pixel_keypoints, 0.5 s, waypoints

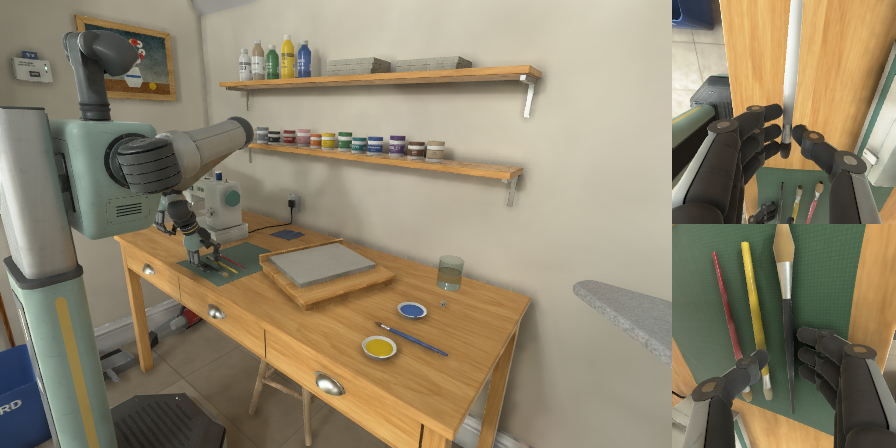R -457 139 1263, 23 80 56, -60 57 -56, 30, tips 0 -25 145, 23 23 147, 0 23 147, -23 23 147. L -677 23 1411, -4 95 29, 65 -20 73, 10, tips 0 17 146, 23 -11 147, 0 -10 147, -23 -10 147. Base. Camera 551, 3 -95 -30

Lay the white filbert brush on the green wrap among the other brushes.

R372512528393541530381557527t500500500i500500500m500500500r500499500 L331464500336506497332508503t500494498i500503499m500504499r500503499 B500500500
